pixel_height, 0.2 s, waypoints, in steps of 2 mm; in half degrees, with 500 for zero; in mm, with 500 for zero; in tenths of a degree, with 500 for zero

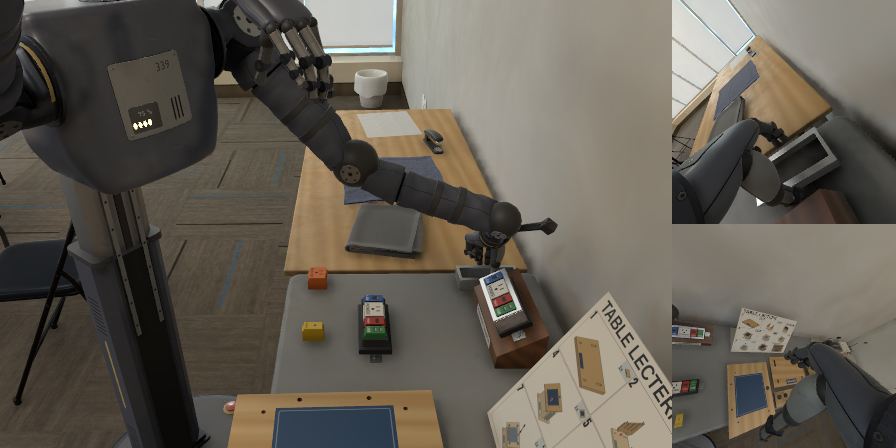R -63 206 732, 0 100 0, 79 0 -61, 96, tips 15 -12 123, 21 106 124, 4 106 125, -13 107 122, -28 104 102. L 333 745 1059, 0 100 1, -2 1 -100, 71, tips 15 -4 124, 24 -89 126, 6 -89 126, -9 -40 66, -21 -39 60. Base. Camera 1517, -1 50 87, 100 2 0

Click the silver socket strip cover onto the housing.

R291081656 L486270385500501500470t500493500i500513500m500514500r500500500l500500500 B500500500
